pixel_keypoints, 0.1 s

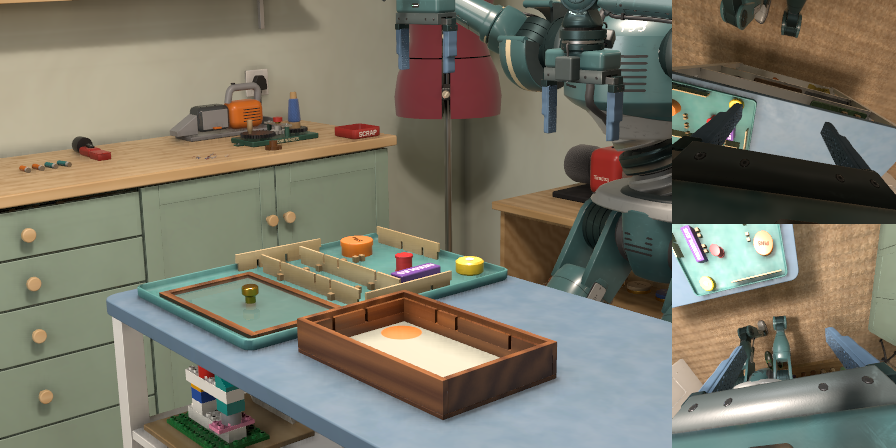R 164 -291 1891, 3 97 24, -62 -17 77, 110. L 377 -147 1601, 3 97 24, 62 17 -77, 110. Base. Camera 495, -3 -97 -24

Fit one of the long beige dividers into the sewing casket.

R588161500613264500565259500 L744240500 B509517443
